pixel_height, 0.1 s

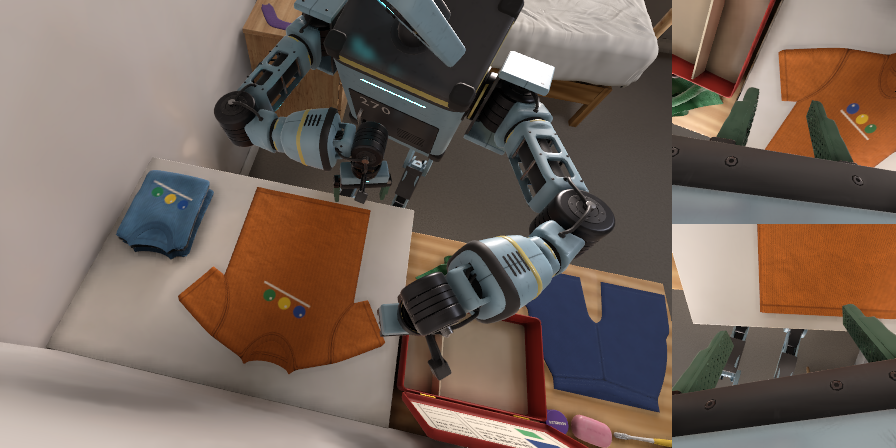R 99 763 458, 1 100 0, -100 1 -7, 110. L 159 680 107, 0 100 -1, -100 0 -7, 49. Base. Camera 915, 4 90 44, 100 -5 0

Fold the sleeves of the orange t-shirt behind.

R359195152 L399327235500500500500 B516514441
